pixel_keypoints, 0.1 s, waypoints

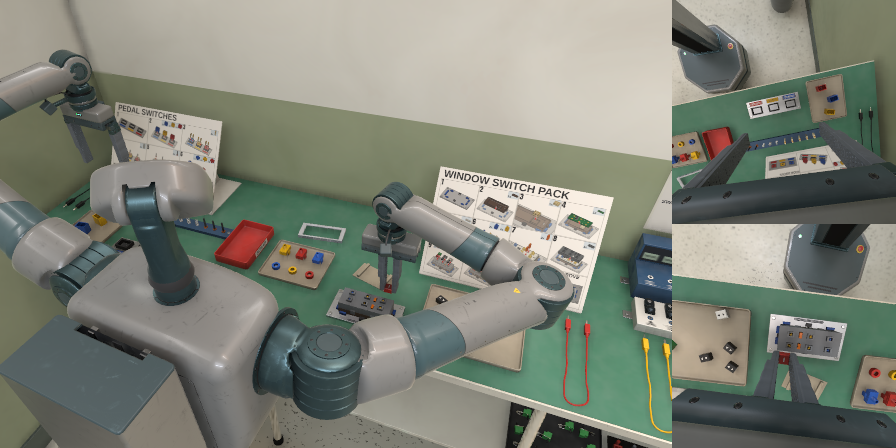R 132 152 1212, 4 77 64, -92 -22 31, 19. L -607 -162 1295, 3 77 64, -91 -25 34, 128. Base. Camera 992, -3 -77 -64

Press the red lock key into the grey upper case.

R526539500532594500520589499 L256346500251399500293416500 B500500500
